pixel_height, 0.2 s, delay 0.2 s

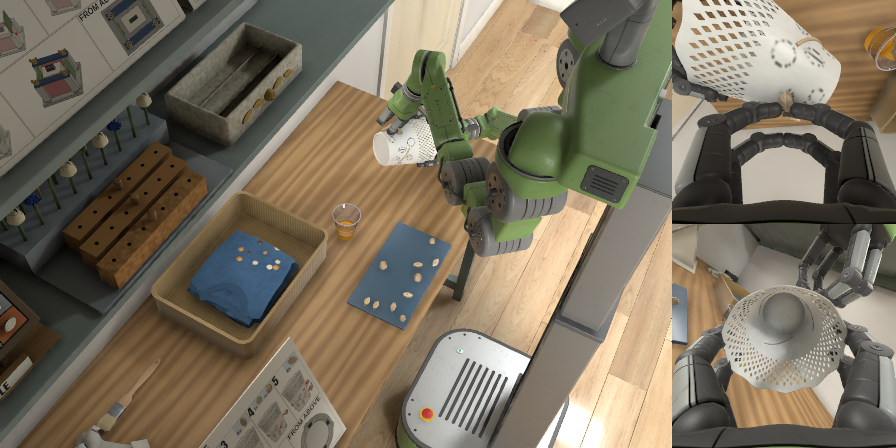R 273 1445 1433, -89 -14 -43, -24 -66 71, 112, tips 18 -65 147, 18 64 147, -18 64 147, -18 -62 147. L 190 1373 1419, -25 94 22, -64 1 -77, 7, tips 19 13 131, 18 -10 132, -18 -6 130, -18 6 130. Base. Camera 1606, 2 78 62, 100 -3 0

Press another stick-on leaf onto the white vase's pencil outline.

R419139162500500500485t499530503i502461501m502459501r502538501 L391124230500500500493t500495497i500508495m500504498r500496498 B500500500
